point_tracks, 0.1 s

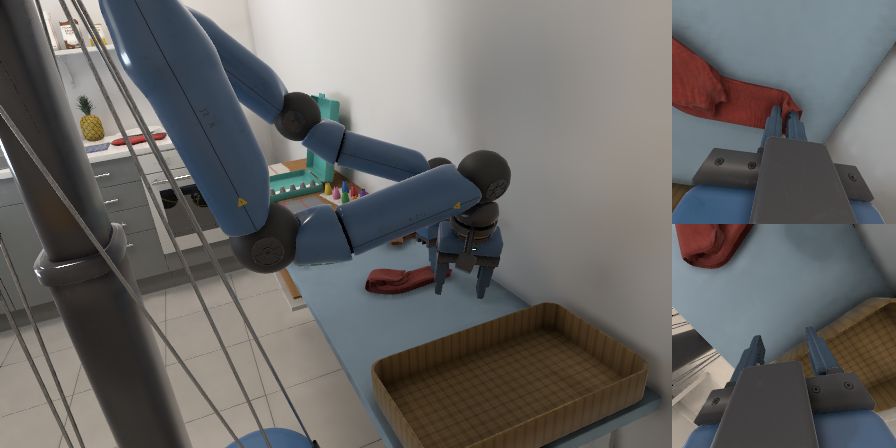R 215 109 766, 2 79 61, 99 8 -14, 60. L 241 101 1018, 11 91 39, 90 -26 36, 11. Base. Camera 540, -11 -91 -40
0: (469.9, 231.6, 0.693)
1: (435.0, 283.2, 0.772)
2: (482.2, 287.7, 0.761)
10: (438.2, 218.9, 0.971)
11: (444.4, 264.4, 1.023)
12: (433.4, 268.4, 1.012)
base: (0.000, 0.000, 0.000)

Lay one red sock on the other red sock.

0: (471.1, 231.7, 0.694)
1: (436.1, 283.2, 0.773)
2: (483.2, 287.8, 0.762)
10: (435.3, 222.4, 0.971)
11: (440.7, 267.9, 1.023)
12: (431.6, 271.3, 1.014)
